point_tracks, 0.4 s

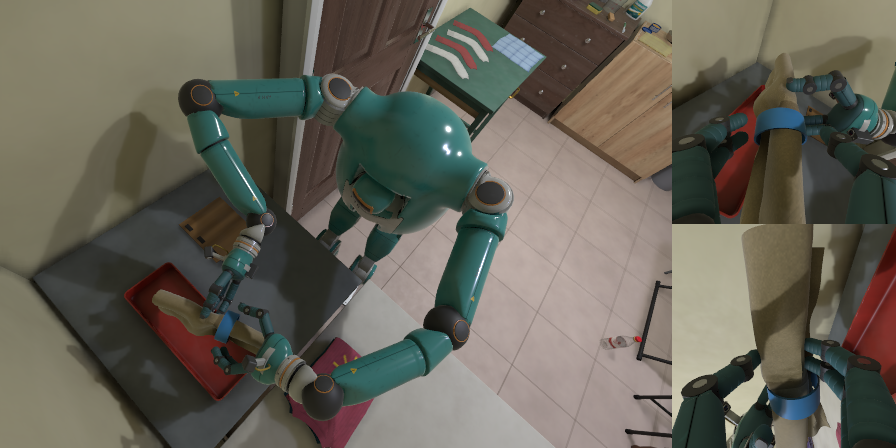R -269 189 677, -38 83 -41, -17 37 91, 43, tips 0 -32 145, 12 28 147, -12 29 147. L -213 221 661, -81 -32 48, 44 -89 14, 80, tips 0 49 146, 12 -48 147, -12 -48 147. Base. Camera 924, 20 -47 -86
0: (236.7, 262.3, 0.726)
1: (205.4, 310.3, 0.648)
2: (211.1, 313.8, 0.706)
3: (0.000, -0.032, 0.145)
4: (0.012, 0.028, 0.147)
5: (-0.012, 0.029, 0.147)
10: (273.9, 360.2, 0.603)
11: (243.6, 307.3, 0.668)
12: (220.4, 352.3, 0.654)
13: (0.000, 0.049, 0.146)
14: (0.012, -0.048, 0.147)
15: (-0.012, -0.048, 0.147)
base: (0.000, 0.000, 0.000)

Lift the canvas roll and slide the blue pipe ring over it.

0: (236.1, 261.1, 0.724)
1: (204.5, 310.0, 0.658)
2: (210.0, 311.7, 0.704)
3: (0.000, 0.003, 0.131)
4: (0.012, 0.002, 0.137)
5: (-0.012, 0.001, 0.137)
10: (307.8, 365.2, 0.559)
11: (272.0, 307.8, 0.625)
12: (247.6, 356.5, 0.610)
